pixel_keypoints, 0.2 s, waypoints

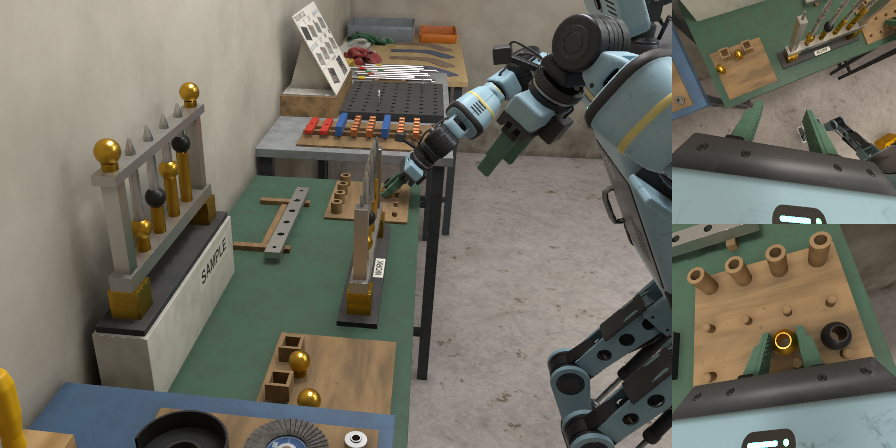R 142 -93 1789, -67 61 41, 14 -44 89, 35. L 239 -93 933, -37 63 69, 68 -32 66, 56. Base. Camera 718, 0 -90 -44

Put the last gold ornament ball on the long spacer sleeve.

R582382481551428490551423473 L710310501674394501647414501 B500500500
